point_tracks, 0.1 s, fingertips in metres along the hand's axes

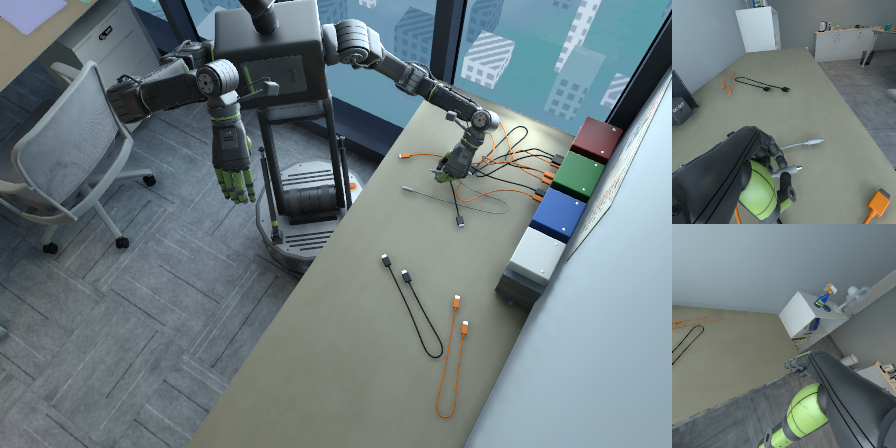R -192 -108 1191, 8 44 89, 10 89 -45, 96, tips 15 -12 123, 21 106 124, 4 106 125, -13 107 122, -28 104 102. L 319 -159 1714, -42 28 86, 24 -88 40, 0, tips 18 -34 107, 19 -55 109, 6 -45 65, -10 -42 58, -22 -41 53. Base. Camera 1526, -8 -44 -89
0: (234.2, 142.5, 1.084)
1: (246.9, 151.9, 1.217)
2: (248.4, 196.7, 1.165)
3 thumb: (0.015, -0.012, 0.123)
4 index: (0.021, 0.106, 0.124)
5 middle: (0.004, 0.106, 0.125)
6 ring: (-0.013, 0.107, 0.122)
7 little: (-0.028, 0.104, 0.102)
10: (459.3, 158.1, 1.611)
11: (436.5, 170.0, 1.718)
12: (435.4, 175.5, 1.710)
13 thumb: (0.018, -0.034, 0.107)
14 index: (0.019, -0.055, 0.109)
15 middle: (0.006, -0.045, 0.065)
16 ring: (-0.010, -0.042, 0.058)
17 little: (-0.022, -0.041, 0.053)
base: (0.000, 0.000, 0.000)

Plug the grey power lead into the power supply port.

0: (234.1, 142.6, 1.084)
1: (246.8, 151.9, 1.217)
2: (248.3, 196.7, 1.165)
10: (460.5, 153.2, 1.587)
11: (437.2, 165.6, 1.694)
12: (436.2, 171.0, 1.686)
13 thumb: (0.018, -0.040, 0.104)
14 index: (0.020, -0.049, 0.105)
15 middle: (0.006, -0.045, 0.064)
16 ring: (-0.010, -0.042, 0.057)
17 little: (-0.022, -0.041, 0.051)
